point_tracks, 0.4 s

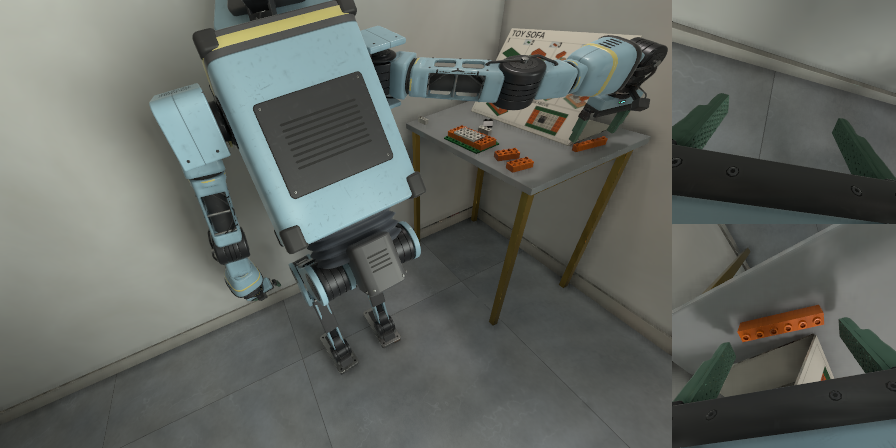R 751 -267 878, 12 64 76, -97 24 -4, 110. L -308 300 1342, 14 29 95, 86 -51 3, 110. Base. Camera 1251, -18 -76 -63
0: (616.5, 91.7, 0.787)
1: (613.1, 126.7, 0.880)
2: (571.7, 136.7, 0.875)
10: (255.6, 287.9, 1.228)
11: (278.6, 282.7, 1.344)
12: (253.4, 297.8, 1.339)
base: (0.000, 0.000, 0.000)

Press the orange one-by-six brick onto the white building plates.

0: (615.2, 96.8, 0.795)
1: (612.4, 130.7, 0.888)
2: (571.1, 140.9, 0.884)
